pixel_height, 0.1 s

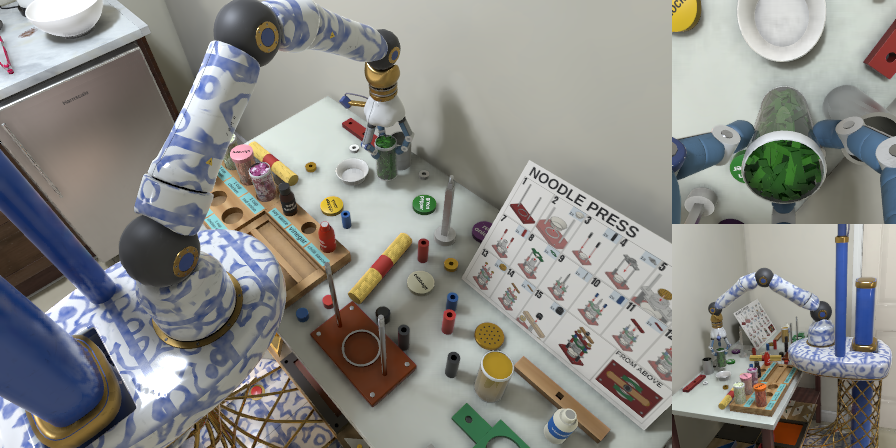R 39 755 851, 1 100 0, 77 -1 63, 46, tips 0 -31 146, 27 15 146, -26 15 145. Base. Camera 878, -8 77 64, 99 10 0

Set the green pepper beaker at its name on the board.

R369138161500502500485t500511496i485490494m513494495 B500500500
